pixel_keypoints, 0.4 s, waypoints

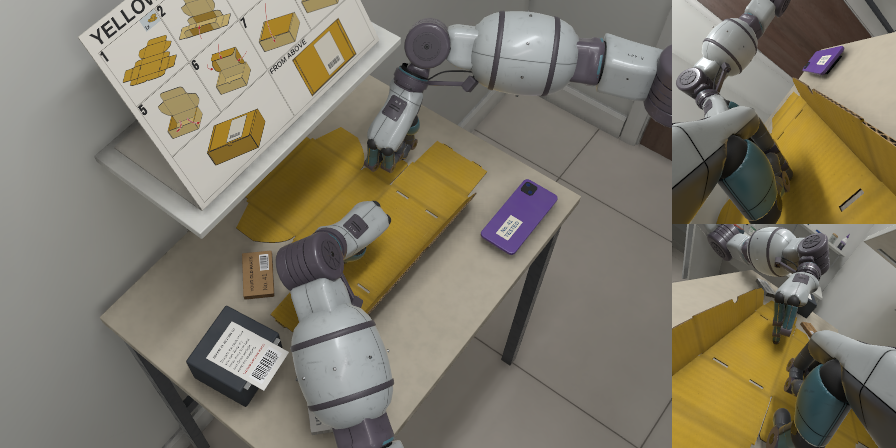R 105 -110 1593, 0 58 82, -64 62 -44, 3, tips 24 25 133, 30 44 90, 8 54 93. L 48 23 1534, -2 14 99, -68 73 -12, 0, tips 29 -53 100, 26 -58 153, 8 -54 93. Base. Camera 1338, -5 -53 -85

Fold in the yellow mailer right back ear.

R559348507558407506552415508t500501500i500500500m500501500 L529508512523527511529515511t500498499i495487503m500500500 B500500500
